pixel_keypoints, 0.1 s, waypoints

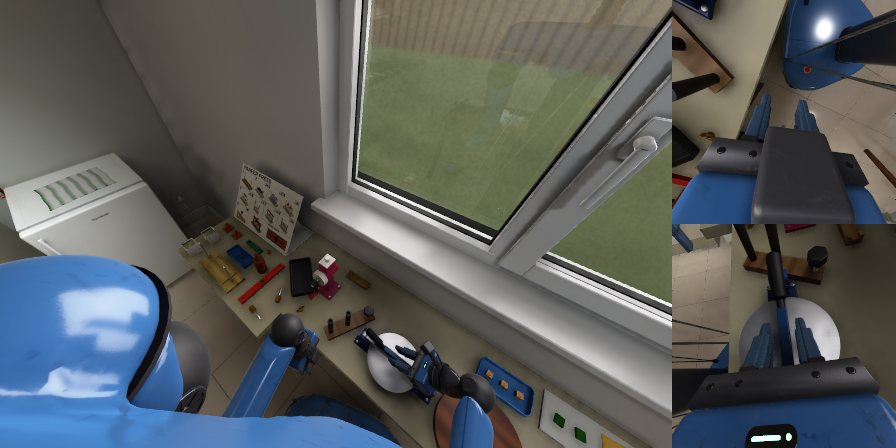R 188 409 692, -59 10 80, 63 -56 54, 32. L -75 412 670, 17 73 66, -41 66 -63, 36. Base. Camera 858, 0 -69 -72

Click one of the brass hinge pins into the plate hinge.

R596721499555707500563685499 L463681500 B500500500
